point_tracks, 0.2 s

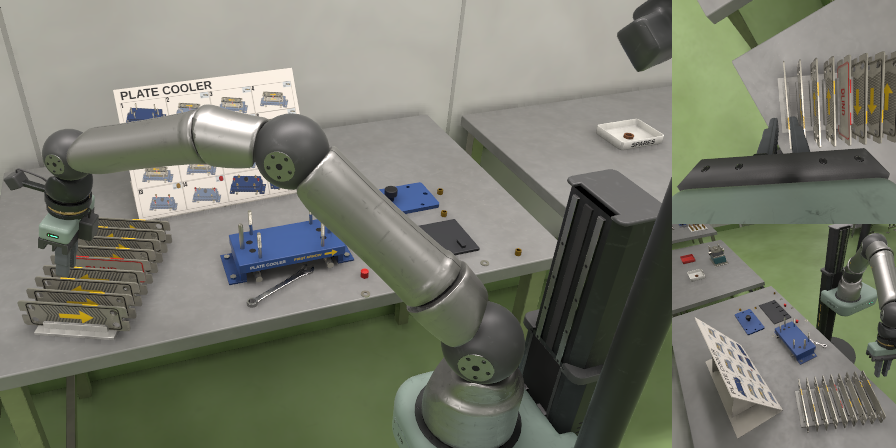R -460 69 1102, -26 78 57, 7 -57 82, 16. Camera 856, 2 -82 -57
0: (67.1, 207.8, 1.034)
1: (60.6, 270.4, 1.088)
2: (69.4, 257.3, 1.117)

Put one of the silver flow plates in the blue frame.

0: (65.2, 210.8, 1.037)
1: (58.2, 273.0, 1.090)
2: (67.0, 259.9, 1.119)
